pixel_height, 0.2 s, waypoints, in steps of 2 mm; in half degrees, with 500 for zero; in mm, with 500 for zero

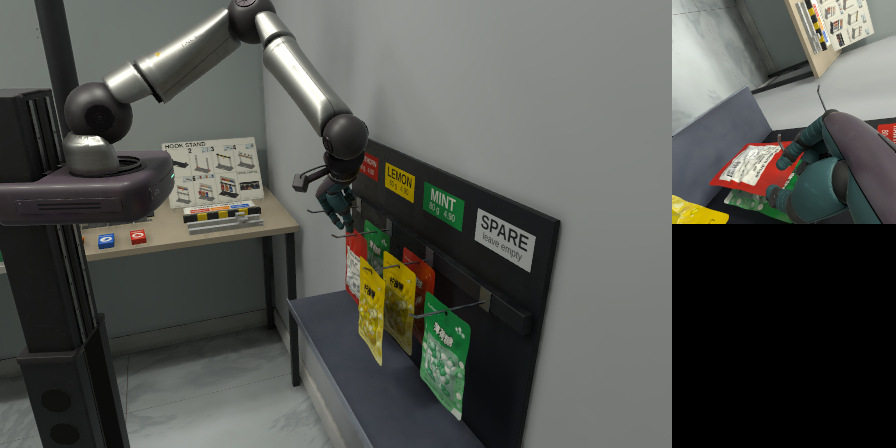R 16 365 937, 36 93 13, -55 9 83, 8, tips 15 31 124, 16 63 126, 6 44 75, -10 41 66, -21 39 59. Camera 1522, 0 36 93, 100 0 0

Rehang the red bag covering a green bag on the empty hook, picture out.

R342222578491476497499t500500500i499500500m500500500r500500499l500500500
